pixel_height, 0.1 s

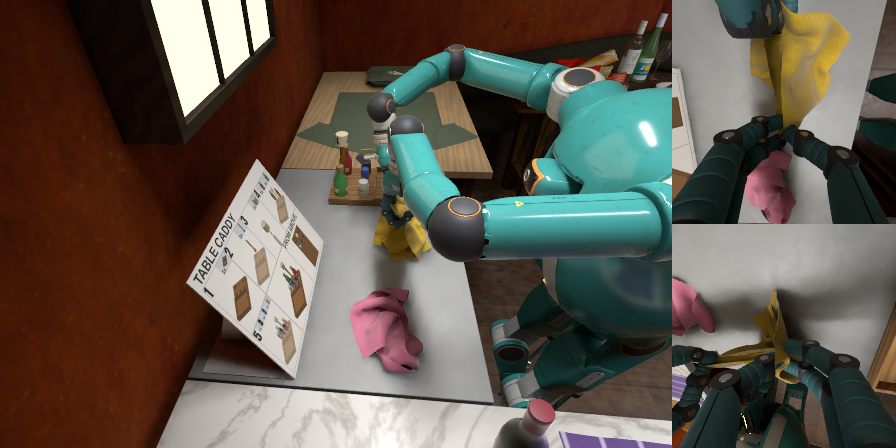R 130 582 864, 14 94 -31, 16 29 94, 0, tips 0 -6 145, 12 7 145, -12 4 146. L 132 572 752, 2 100 7, 99 -1 -11, 0, tips 0 7 144, 12 -6 147, -12 -4 146. Base. Camera 711, -2 61 79, 100 4 0

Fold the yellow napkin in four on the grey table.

R397182181503500499500t500514493i500493497m500489495 L404206190505500499500t500487493i500511495m500510495
